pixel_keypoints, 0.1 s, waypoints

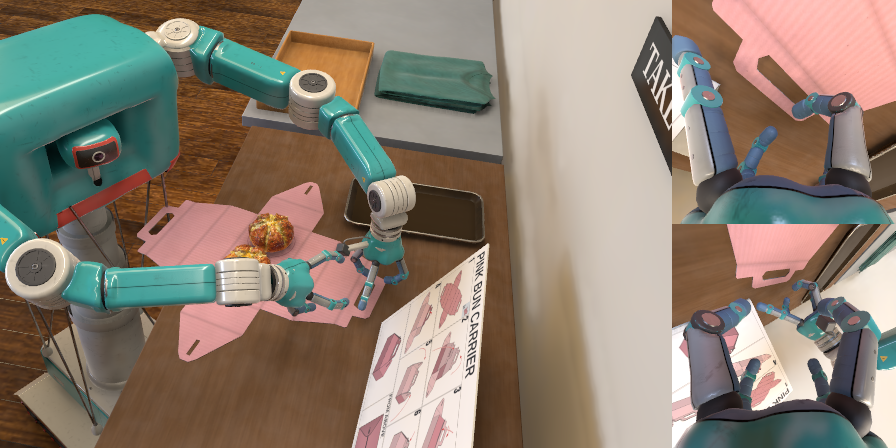R -21 108 1149, 61 8 79, 48 -83 -29, 92, tips 0 -53 123, 53 0 123, 0 53 123, -53 0 123. L 84 112 1300, -8 76 64, -92 -30 24, 27, tips 0 20 111, 93 0 111, 0 -20 111, -95 0 110. Base. Camera 975, 8 -75 -66

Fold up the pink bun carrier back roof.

R442600517473633514499564515t500499501i500500500m500500500r500500500 L547526510528584510552597509t500500500i502500498m500500500r498500498
